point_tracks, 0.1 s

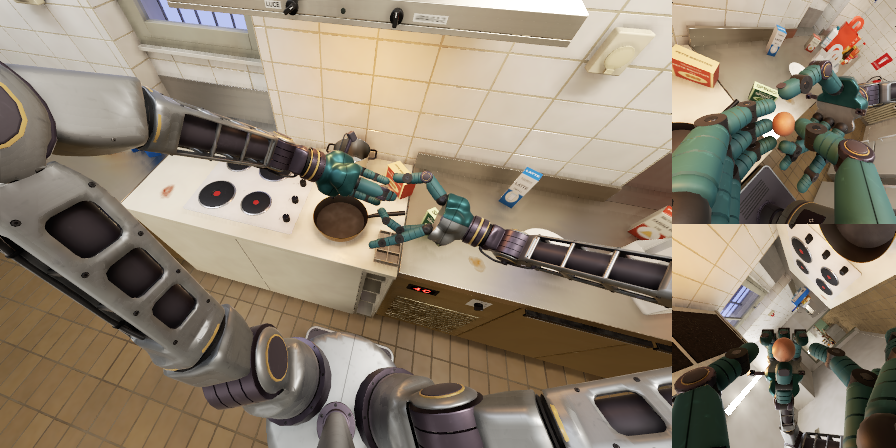R 181 -87 772, -82 -43 38, -37 90 22, 88, tips 0 -59 232, 37 162 208, 0 57 234, -37 162 209. L 148 -99 766, 84 22 50, 41 36 -84, 36, tips 0 33 231, 37 -26 234, 0 -32 235, -37 -26 234. Camera 1879, 0 -56 -83
0: (428.3, 211.0, 0.727)
1: (399.0, 179.7, 0.761)
2: (384.9, 211.1, 0.784)
3: (0.000, -0.059, 0.232)
4: (0.037, 0.162, 0.208)
5: (0.000, 0.057, 0.234)
6: (-0.037, 0.162, 0.209)
10: (351.3, 179.8, 0.705)
11: (386.9, 193.9, 0.742)
12: (376.8, 189.4, 0.789)
13: (0.000, 0.033, 0.231)
14: (0.037, -0.026, 0.234)
15: (0.000, -0.032, 0.235)
16: (-0.037, -0.026, 0.234)

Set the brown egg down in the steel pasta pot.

0: (428.2, 211.0, 0.727)
1: (399.1, 179.5, 0.761)
2: (384.7, 211.3, 0.784)
3: (0.000, -0.060, 0.232)
4: (0.037, 0.164, 0.207)
5: (0.000, 0.058, 0.234)
6: (-0.037, 0.163, 0.207)
10: (351.2, 179.8, 0.705)
11: (385.5, 193.2, 0.748)
12: (378.1, 189.9, 0.783)
13: (0.000, 0.027, 0.229)
15: (0.000, -0.024, 0.233)
